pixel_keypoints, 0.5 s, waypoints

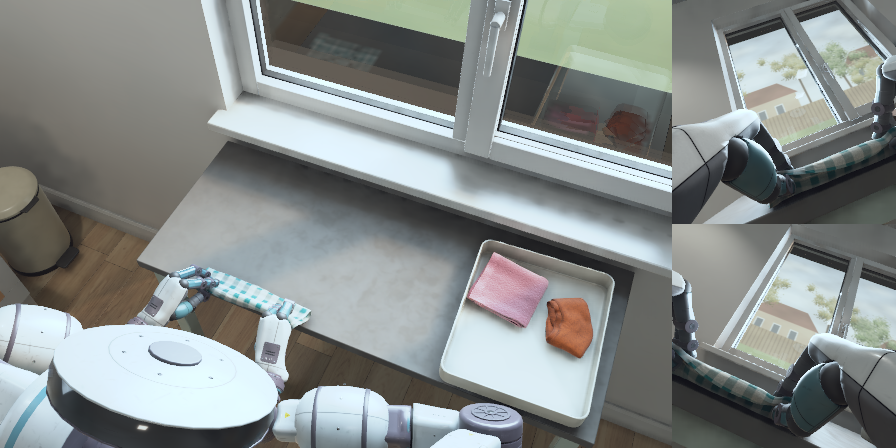R -122 194 1462, 13 -36 93, 19 -91 -38, 1, tips 22 40 153, 30 62 155, 5 62 154. L -290 139 1511, 61 -19 77, -19 91 37, 0, tips 22 -45 155, 30 -65 155, 6 -62 156. Base. Camera 1315, -4 -60 -80

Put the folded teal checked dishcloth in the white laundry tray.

R480627458481608465483598469t500509498i499493498m501498499 L366563463407569466409556469t501484495i499509497m501505498
